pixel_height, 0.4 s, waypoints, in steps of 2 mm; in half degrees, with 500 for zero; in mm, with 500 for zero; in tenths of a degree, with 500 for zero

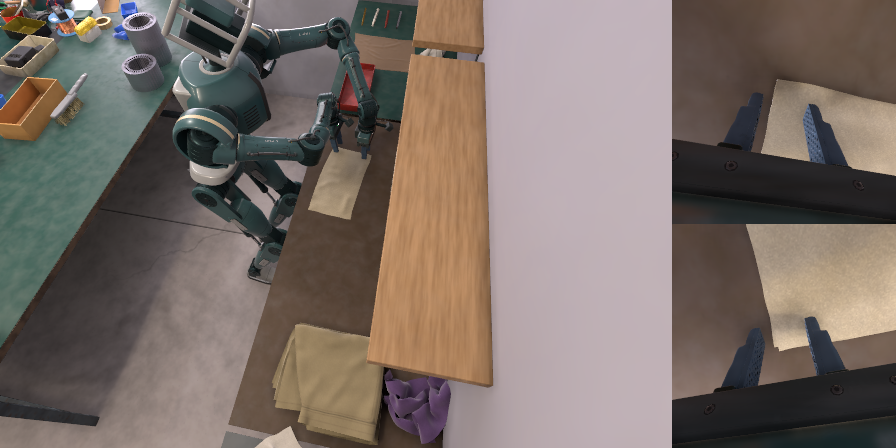R 8 1125 1078, 20 97 -12, -31 -5 -95, 42. L 123 1124 1041, 3 100 -7, -31 -5 -95, 42. Base. Camera 1929, 0 85 53, 100 0 0

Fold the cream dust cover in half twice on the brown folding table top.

R337146396500500500500 L365153396500500499500 B500500500
